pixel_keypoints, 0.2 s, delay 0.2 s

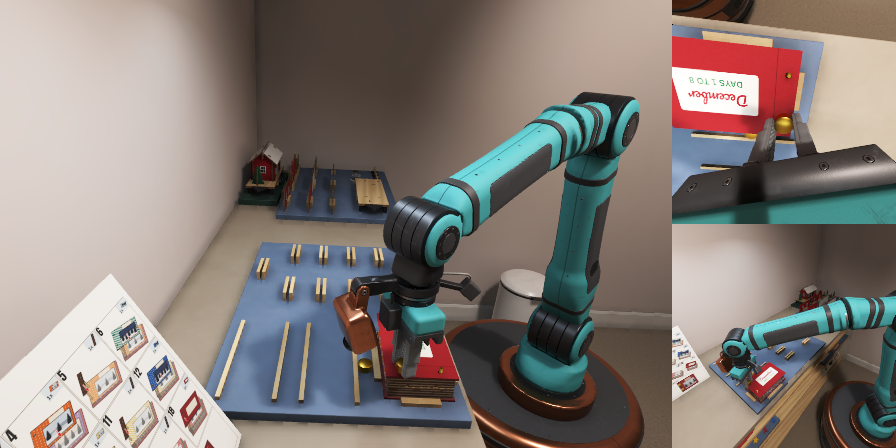R 107 217 663, -5 92 38, 32 37 -87, 24. Base. Camera 532, 5 -92 -38

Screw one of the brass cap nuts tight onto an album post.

R575609500572696494561715508 B500500500
